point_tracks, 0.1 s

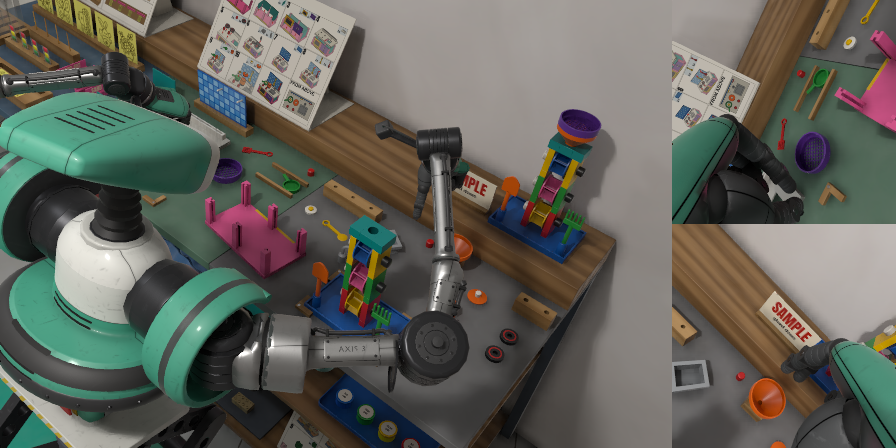R 175 -53 1284, -12 72 68, 44 -57 69, 95, tips 15 -8 124, 24 102 125, 7 102 125, -10 40 66, -22 39 60. L -355 -190 1460, -21 54 82, -89 24 -38, 0, tips 15 -37 124, 16 -57 126, 6 -44 74, -10 -40 66, -21 -39 59. Base. Camera 1079, 10 -73 -67
0: (441.0, 144.7, 1.203)
1: (416.0, 212.4, 1.245)
2: (437.2, 179.3, 1.324)
3: (0.015, -0.008, 0.124)
4: (0.024, 0.102, 0.125)
5: (0.007, 0.102, 0.125)
6: (-0.010, 0.040, 0.066)
7: (-0.022, 0.039, 0.060)
10: (171.6, 96.8, 1.362)
11: (166.5, 136.1, 1.457)
12: (175.6, 134.3, 1.464)
13: (0.015, -0.037, 0.124)
14: (0.016, -0.057, 0.126)
15: (0.006, -0.044, 0.074)
16: (-0.010, -0.040, 0.066)
17: (-0.021, -0.039, 0.059)
base: (0.000, 0.000, 0.000)

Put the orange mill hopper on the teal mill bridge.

0: (456.0, 147.9, 1.244)
1: (434.4, 214.6, 1.285)
2: (449.0, 180.5, 1.367)
7: (-0.021, 0.039, 0.059)
10: (171.6, 96.6, 1.363)
11: (166.6, 135.9, 1.457)
12: (175.7, 134.2, 1.464)
13: (0.015, -0.038, 0.124)
15: (0.006, -0.044, 0.073)
